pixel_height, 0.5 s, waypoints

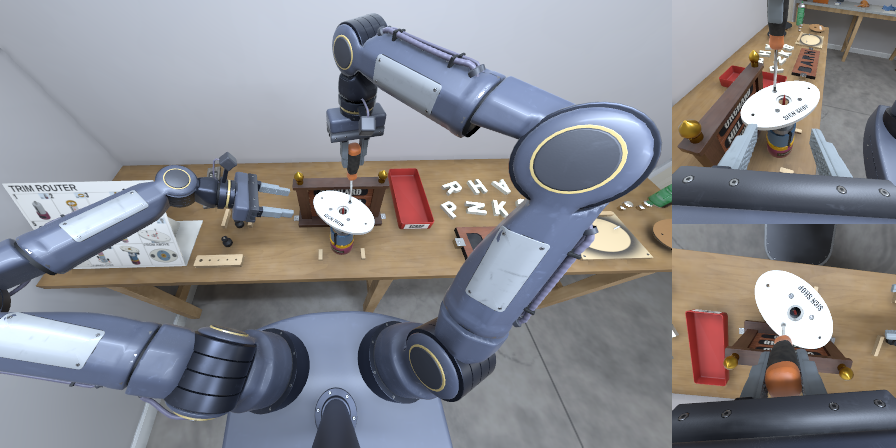R 40 360 421, 1 100 0, -98 1 -22, 29. L -125 439 357, 86 47 21, 23 1 -97, 60. Base. Head -3 56. Camera 728, 0 83 55, 100 0 0

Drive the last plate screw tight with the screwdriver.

R352159367501622501471 L285201290 B500500500
